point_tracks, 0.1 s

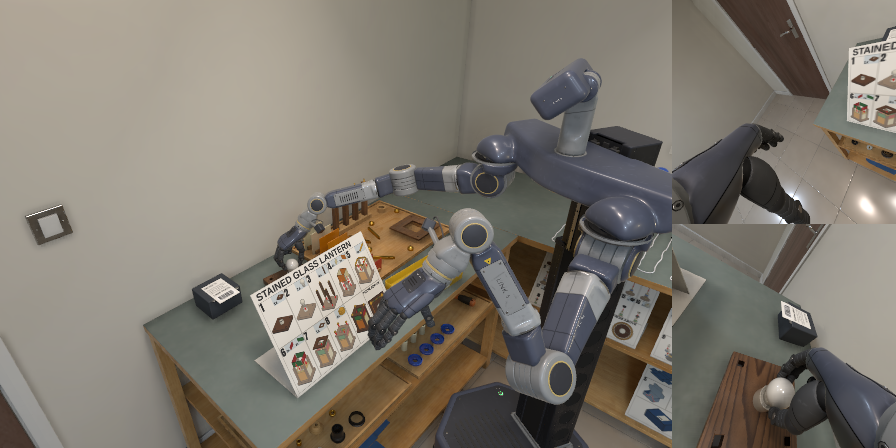R -154 139 1526, 4 87 49, -94 20 -27, 38, tips 15 20 125, 24 73 125, 6 73 125, -10 40 66, -22 39 59. L 129 202 847, 5 87 49, 96 -17 20, 96, tips 15 12 123, 21 -106 124, 4 -106 125, -13 -107 122, -28 -104 102. Base. Camera 963, -4 -87 -49
0: (287.5, 233.5, 1.467)
1: (298.8, 261.1, 1.534)
2: (282.8, 264.9, 1.518)
3: (0.015, 0.020, 0.125)
4: (0.024, 0.073, 0.125)
5: (0.006, 0.073, 0.125)
6: (-0.010, 0.040, 0.066)
7: (-0.022, 0.039, 0.059)
10: (403.2, 277.5, 0.788)
11: (428.9, 321.0, 0.859)
12: (373.1, 334.1, 0.835)
13: (0.015, 0.012, 0.123)
14: (0.021, -0.106, 0.124)
15: (0.004, -0.106, 0.125)
16: (-0.013, -0.107, 0.122)
17: (-0.028, -0.104, 0.102)
base: (0.000, 0.000, 0.000)

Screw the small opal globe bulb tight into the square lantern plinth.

0: (287.5, 233.2, 1.467)
1: (296.7, 261.5, 1.531)
2: (284.9, 263.7, 1.522)
3: (0.016, 0.032, 0.123)
4: (0.023, 0.067, 0.124)
5: (0.006, 0.070, 0.124)
6: (-0.010, 0.040, 0.063)
7: (-0.021, 0.039, 0.056)
10: (403.4, 277.3, 0.788)
11: (429.0, 320.9, 0.859)
12: (373.2, 333.9, 0.835)
